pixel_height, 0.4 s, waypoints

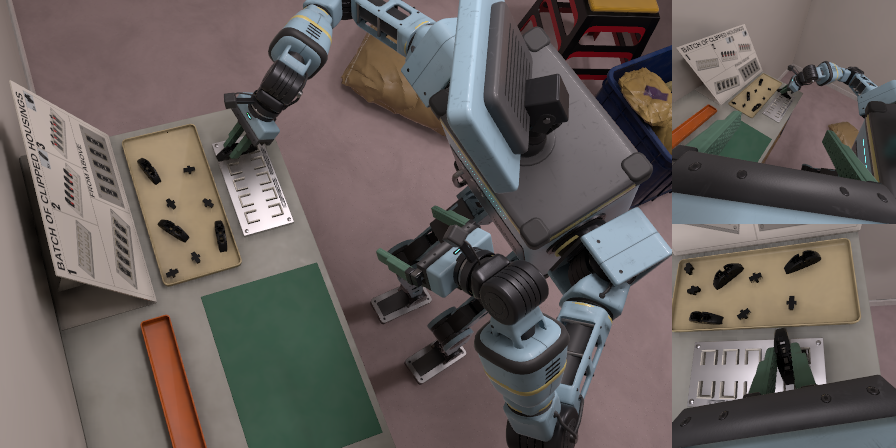R -40 1445 880, -46 84 -28, -51 0 86, 20. L 259 1056 507, -54 54 64, 76 -2 65, 110. Base. Camera 1515, 12 89 44, 99 -13 0

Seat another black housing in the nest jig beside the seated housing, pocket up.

R247157046500520499491 L412234458500500500500 B499500500
